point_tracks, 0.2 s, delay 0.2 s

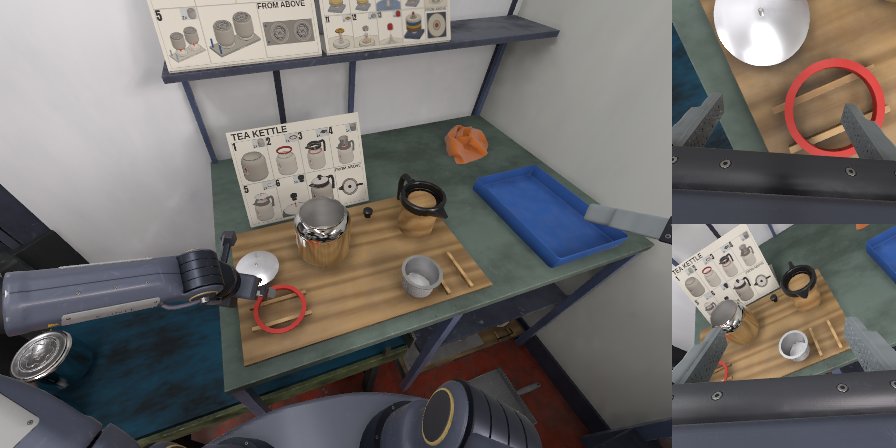R 361 -2 352, -25 -28 93, 94 15 30, 110. L -210 155 687, 7 32 94, 99 13 -11, 110. Base. Head -10 48. Camera 719, 0 -67 -74
0: (805.3, 261.7, 0.240)
1: (596.0, 212.9, 0.332)
2: (664.0, 229.4, 0.371)
10: (224.7, 281.9, 0.573)
11: (272.7, 292.7, 0.679)
12: (220.5, 284.3, 0.694)
base: (0.000, 0.000, 0.000)
head: (-0.181, 0.833)

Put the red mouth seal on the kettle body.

0: (780.4, 246.3, 0.250)
1: (586.7, 201.2, 0.347)
2: (661.0, 214.4, 0.376)
10: (229.0, 287.4, 0.587)
11: (267.5, 296.2, 0.694)
12: (232.2, 290.1, 0.705)
base: (0.000, 0.000, -0.001)
head: (-0.182, 0.832)
